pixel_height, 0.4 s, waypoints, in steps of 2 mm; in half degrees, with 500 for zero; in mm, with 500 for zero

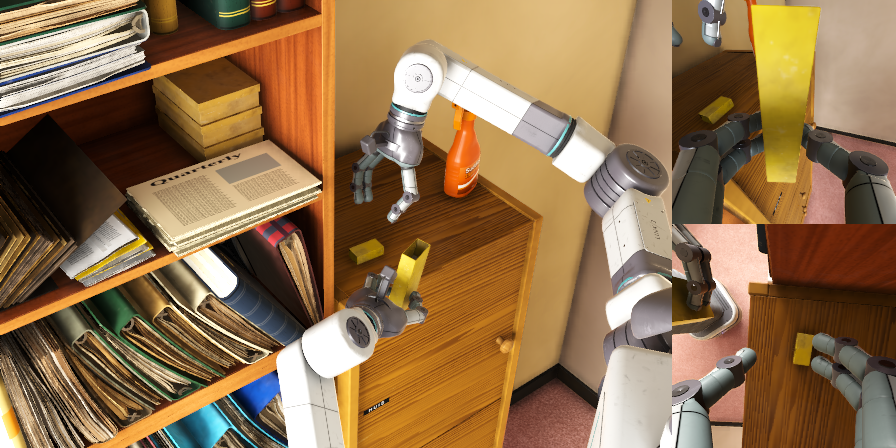R 75 898 1226, -25 95 -16, -69 -6 73, 50, tips 0 -34 145, 12 33 147, -12 33 147. L 112 971 1087, 44 35 83, 84 17 -52, 19, tips 0 17 145, 12 -19 146, -12 -18 146. Camera 2281, 0 61 79, 100 0 0

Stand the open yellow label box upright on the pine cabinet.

R402211712497478511499i500500500m500500500 L403292655500500500485t500484493i500513495m500513495
